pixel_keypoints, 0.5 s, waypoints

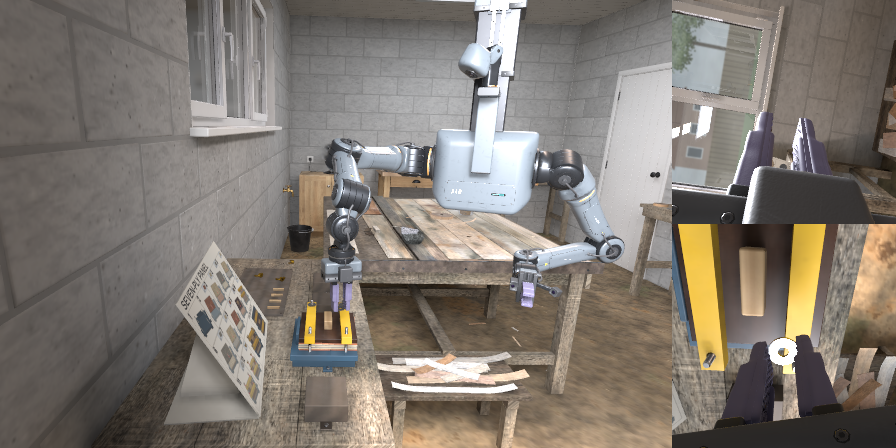R 12 209 1033, -2 98 22, 96 -4 27, 22. L 539 210 1124, -39 22 -89, -3 97 25, 20. Base. Camera 597, 3 -97 -24

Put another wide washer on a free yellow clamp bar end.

R511575463506643469514642464 L688587500688619500690600500 B500500500
